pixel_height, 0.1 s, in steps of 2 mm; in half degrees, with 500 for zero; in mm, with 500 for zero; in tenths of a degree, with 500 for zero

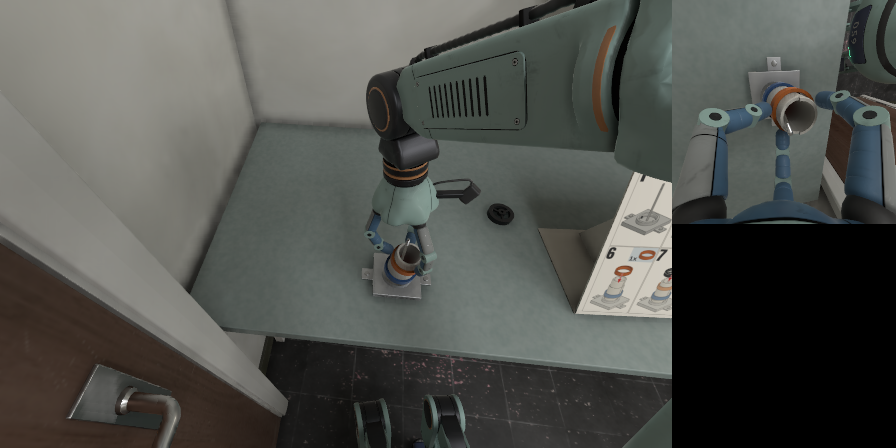R 115 442 277, 13 97 -19, -60 -7 -80, 48, tips 0 -24 144, 41 23 146, -21 10 144. Base. Camera 1365, 0 80 60, 100 0 0

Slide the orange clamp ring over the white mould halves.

R406240471500501500532t500480502i508505500m483512502 B500500500
